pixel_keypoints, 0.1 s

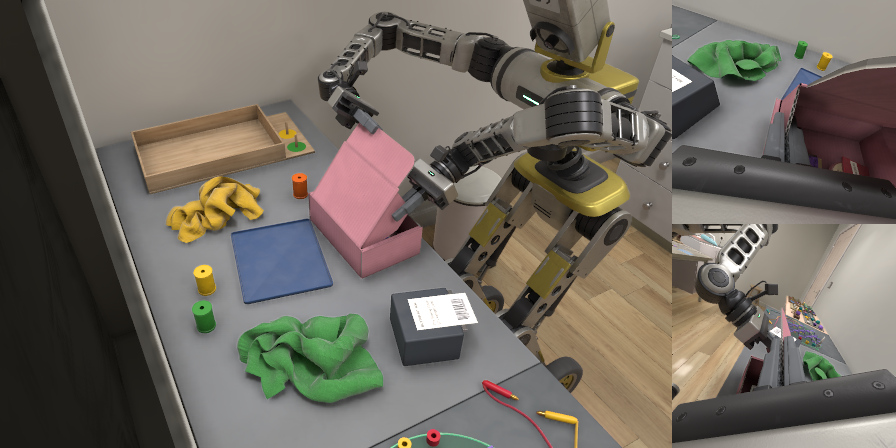R 84 -208 1257, 46 61 -65, -69 -23 -69, 4. L 127 -23 1205, -76 65 -5, -52 -56 65, 2. Base. Camera 897, -2 -77 -64

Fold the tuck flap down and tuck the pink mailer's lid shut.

R511318501539360499535355503 L601427500555477502563488498 B500500500
